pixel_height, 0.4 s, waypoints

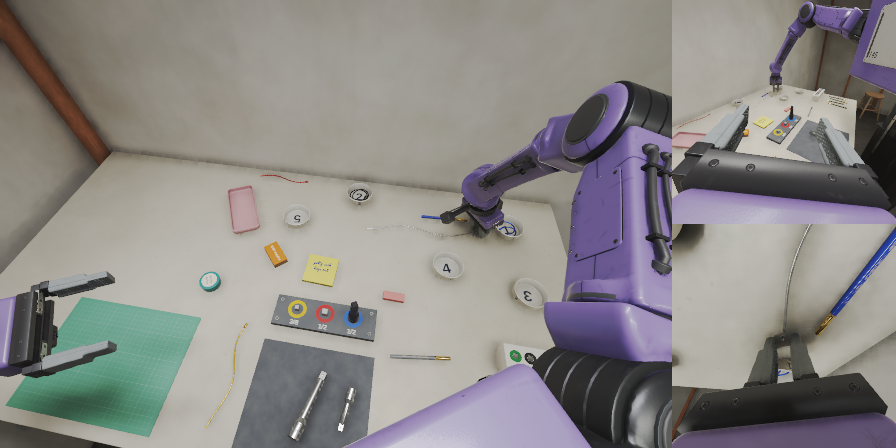R 388 693 521, 32 94 14, -41 0 91, 22. L -336 445 185, 93 8 35, 33 15 -93, 94. Base. Camera 709, 0 79 61, 100 0 0

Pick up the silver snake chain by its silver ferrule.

R479228015500500500483 L102311264 B500500500
